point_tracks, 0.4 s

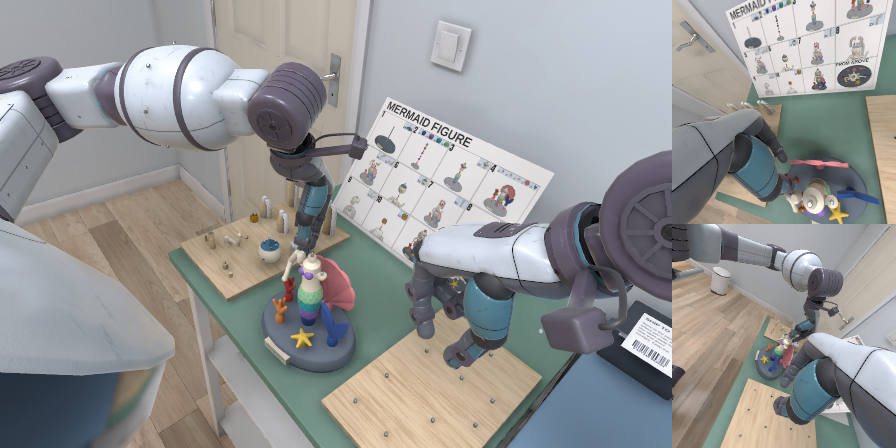R 107 115 422, -7 79 60, -52 -55 66, 7, tips 21 39 153, 24 78 155, 9 54 93. L -50 32 703, -14 95 29, -20 26 -94, 10, tips 22 -37 153, 23 -79 154, 9 -55 93. Camera 609, 8 -79 -60
0: (473.4, 245.8, 0.349)
1: (450.1, 345.5, 0.413)
2: (432.0, 326.6, 0.430)
3: (0.021, 0.039, 0.153)
4: (0.024, 0.078, 0.155)
5: (0.009, 0.054, 0.093)
10: (314.9, 172.3, 0.667)
11: (303.3, 244.6, 0.688)
12: (308.0, 239.3, 0.717)
13: (0.022, -0.037, 0.153)
14: (0.023, -0.079, 0.154)
15: (0.009, -0.055, 0.093)

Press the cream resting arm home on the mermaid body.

0: (473.1, 245.7, 0.349)
1: (449.8, 345.3, 0.413)
2: (432.0, 326.6, 0.430)
3: (0.022, 0.039, 0.153)
5: (0.009, 0.054, 0.092)
10: (312.9, 172.1, 0.667)
11: (301.5, 244.5, 0.689)
12: (306.1, 239.2, 0.716)
13: (0.022, -0.036, 0.153)
